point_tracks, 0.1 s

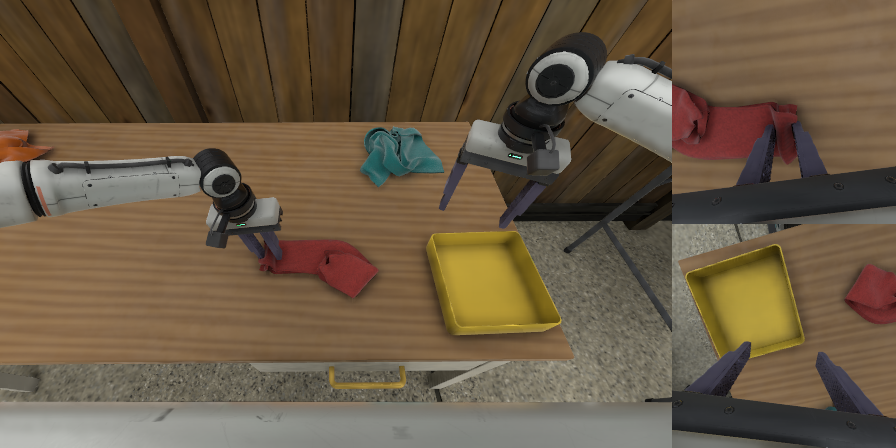R 257 -25 537, 0 58 82, -93 -31 21, 98. L -151 68 661, 14 57 81, -99 10 10, 27. Base. Head 0 55. Camera 1353, 0 -58 -81
0: (504.3, 161.3, 0.439)
1: (506.5, 219.6, 0.524)
2: (441.2, 200.4, 0.549)
10: (249.1, 222.7, 0.564)
11: (259.1, 253.7, 0.664)
12: (279.1, 251.8, 0.659)
base: (0.000, 0.000, 0.000)
head: (0.001, 0.952)

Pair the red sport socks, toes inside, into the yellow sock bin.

0: (504.2, 161.2, 0.439)
1: (506.4, 219.5, 0.524)
2: (441.1, 200.4, 0.550)
10: (249.9, 223.6, 0.567)
11: (263.4, 254.1, 0.666)
12: (280.0, 252.3, 0.660)
